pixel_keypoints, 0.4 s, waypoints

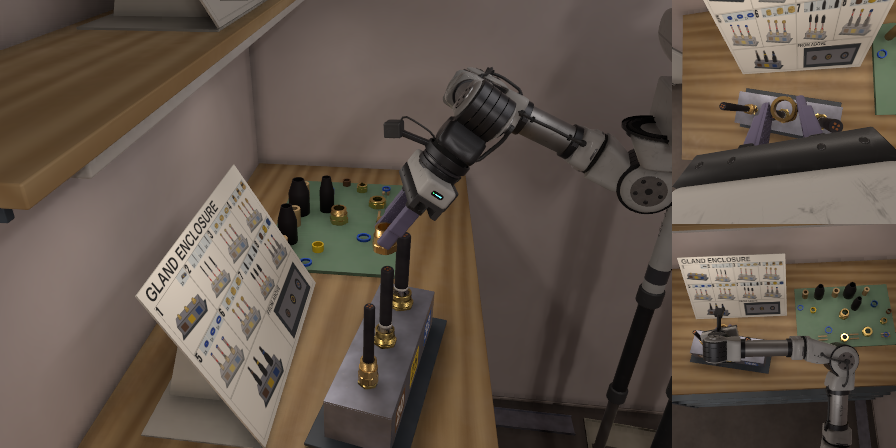R 74 12 869, -56 73 39, -3 -49 87, 35. Base. Camera 708, -1 -87 -49

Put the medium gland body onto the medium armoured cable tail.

R603442476553547481550524472 B500500500
